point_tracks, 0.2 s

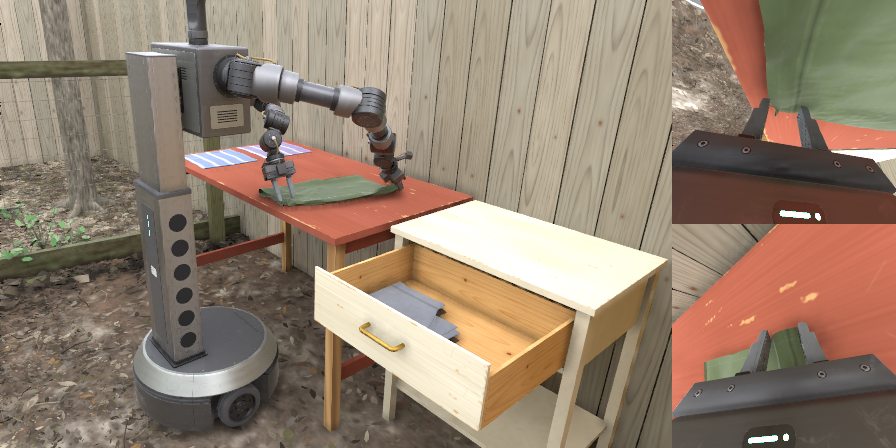R 242 -160 2043, 32 44 84, 55 64 -54, 40. L -182 -101 1874, 27 96 0, 89 -25 38, 40. Base. Camera 1422, 3 -93 -36
0: (388.8, 166.8, 1.942)
1: (391.4, 178.3, 2.059)
2: (400.6, 187.2, 2.027)
10: (276.1, 163.6, 1.874)
11: (292.6, 193.5, 1.885)
12: (277.3, 197.2, 1.862)
base: (0.000, 0.000, 0.000)

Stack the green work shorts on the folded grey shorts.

0: (389.5, 157.9, 1.909)
1: (391.3, 169.7, 2.028)
2: (402.3, 180.1, 1.990)
10: (273.8, 152.6, 1.871)
11: (291.3, 182.5, 1.887)
12: (273.5, 186.6, 1.859)
